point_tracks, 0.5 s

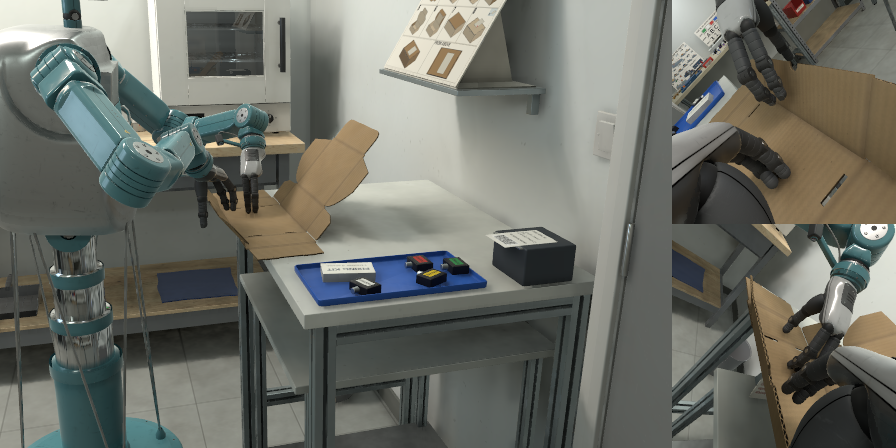R -271 -24 1640, 9 93 36, 38 -36 85, 95, tips 15 -8 124, 21 101 125, 5 102 126. L -216 -52 1813, -1 95 30, -17 -29 94, 71, tips 16 -3 124, 22 -88 125, 5 -89 125. Base. Camera 1442, 1 -95 -30
0: (207.6, 161.7, 1.597)
1: (202.2, 221.5, 1.591)
2: (228.4, 203.8, 1.689)
3: (0.015, -0.008, 0.124)
4: (0.021, 0.101, 0.125)
5: (0.005, 0.102, 0.126)
10: (247.5, 155.6, 1.778)
11: (248.1, 197.8, 1.856)
12: (250.0, 207.5, 1.771)
13: (0.016, -0.003, 0.124)
14: (0.022, -0.088, 0.125)
15: (0.005, -0.089, 0.125)
base: (0.000, 0.000, 0.000)

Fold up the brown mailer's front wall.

0: (201.8, 164.4, 1.575)
1: (203.8, 224.7, 1.594)
2: (226.0, 197.6, 1.683)
3: (0.015, -0.007, 0.124)
10: (247.6, 161.7, 1.784)
11: (247.8, 203.4, 1.863)
12: (249.7, 213.4, 1.778)
13: (0.015, -0.004, 0.124)
14: (0.021, -0.089, 0.125)
15: (0.004, -0.090, 0.125)
